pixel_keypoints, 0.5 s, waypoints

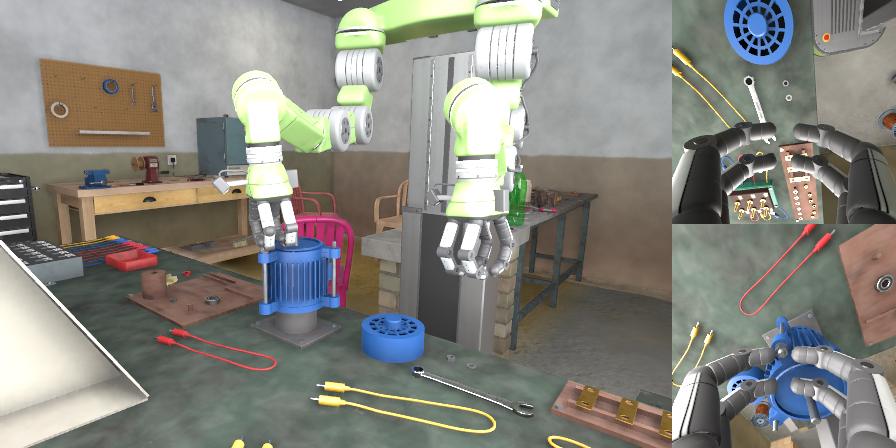R -108 43 766, 7 97 22, -39 -18 90, 15, tips 18 -16 130, 18 16 131, -18 14 130, -18 -14 130. L 217 82 667, 5 99 11, 78 -11 62, 16, tips 18 16 130, 18 -16 131, -18 -15 130, -18 15 131. Base. Camera 356, 1 -98 -18

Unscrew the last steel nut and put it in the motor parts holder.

R429434490428541482441537469t500500501i500500500m500500500r500500500 L589389475599510458573510489t500499500i500500500m500500500r500500499 B499500500
